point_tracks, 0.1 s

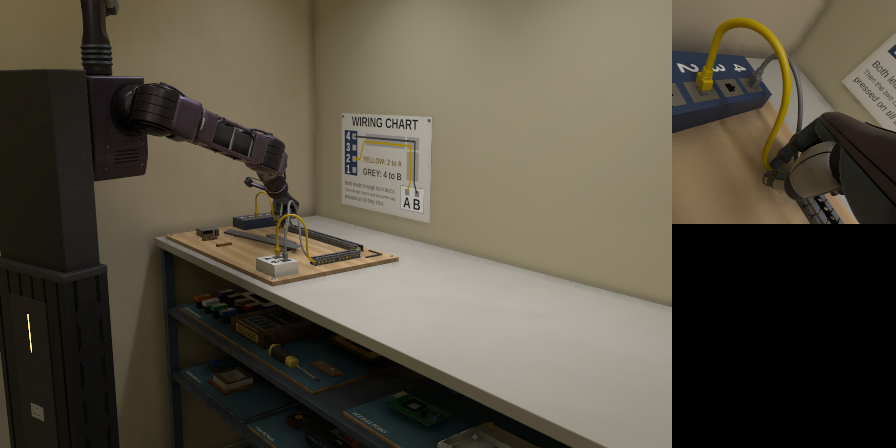R -164 1 2038, -7 97 24, 50 -17 85, 0, tips 18 32 105, 17 49 106, 6 36 63, -8 34 55, -18 33 50. Base. Camera 1287, 0 -98 -20
0: (283.1, 184.4, 2.009)
1: (279.2, 223.7, 2.029)
2: (282.9, 222.6, 2.046)
3: (0.018, 0.032, 0.105)
4: (0.017, 0.049, 0.106)
5: (0.006, 0.036, 0.063)
6: (-0.008, 0.034, 0.055)
7: (-0.018, 0.033, 0.050)
base: (0.000, 0.000, 0.000)

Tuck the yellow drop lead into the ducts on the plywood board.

0: (283.2, 181.7, 2.007)
1: (279.2, 221.1, 2.027)
2: (282.9, 220.0, 2.044)
4: (0.017, 0.046, 0.105)
5: (0.006, 0.036, 0.062)
7: (-0.017, 0.033, 0.049)
